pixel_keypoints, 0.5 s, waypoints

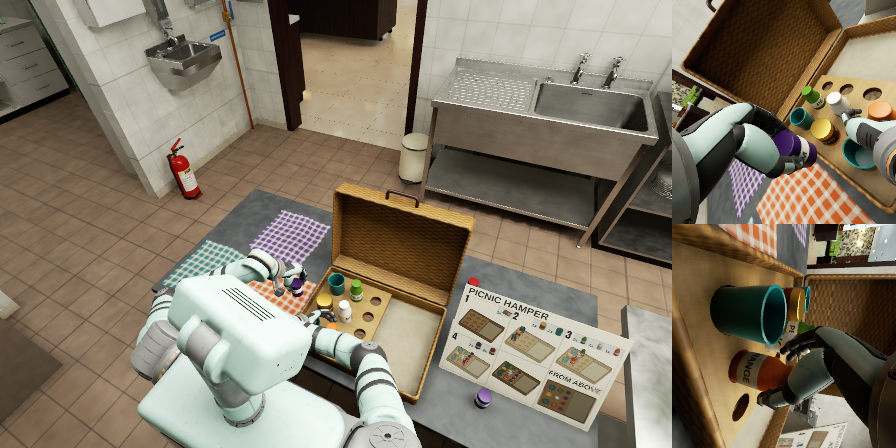R -22 346 1161, 68 62 39, 25 -69 68, 59, tips 13 3 105, 18 75 106, 3 75 106. L -124 192 1117, 5 71 70, -69 53 -50, 30, tips 13 -17 104, 19 -59 105, 4 -60 105. Base. Camera 1944, -5 -71 -70

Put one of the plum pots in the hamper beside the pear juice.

R468611449490660456496627459t500501500i500500500m500500500 L455553500456595503464584497t504467487i498521493m500513495 B500500500
